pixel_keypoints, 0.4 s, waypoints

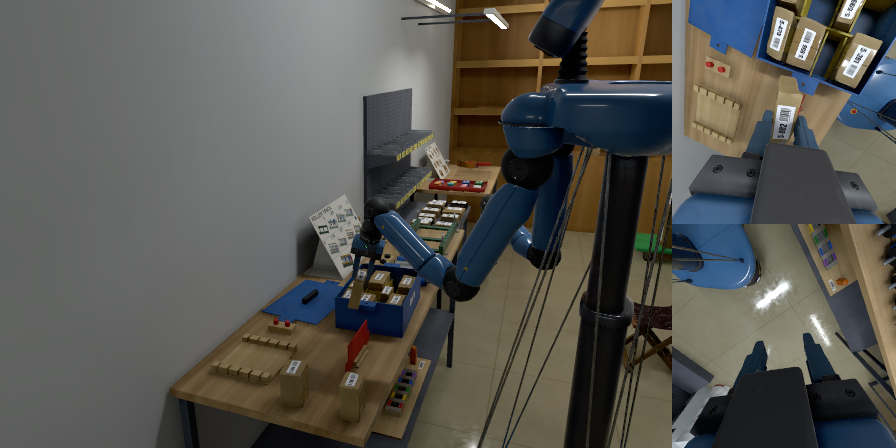R 583 138 1910, 2 95 31, -70 -20 68, 53. L 81 155 1543, -17 89 43, 96 25 -12, 33. Base. Camera 1700, -2 -95 -30

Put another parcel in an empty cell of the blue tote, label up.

R651508500 L555511546556561547542554549 B500500500
